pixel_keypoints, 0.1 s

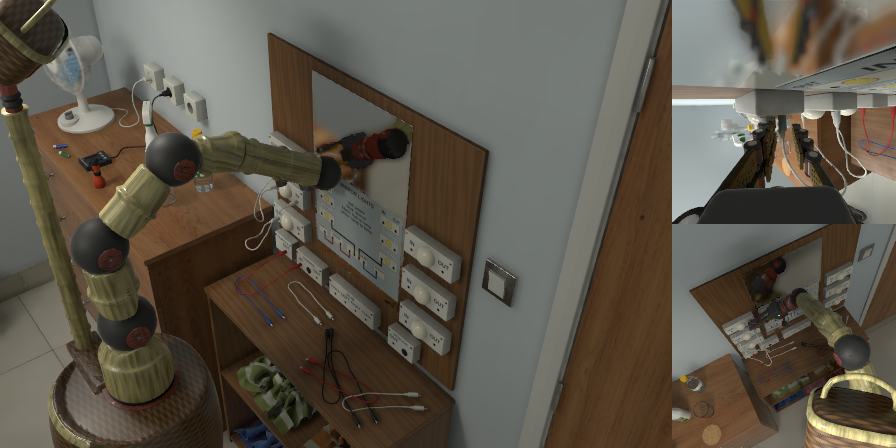R -131 -148 1992, -37 -9 92, 32 92 22, 24. Base. Camera 1513, 0 -80 -60

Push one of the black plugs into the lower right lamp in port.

R465421499449406499455432500 B500500500
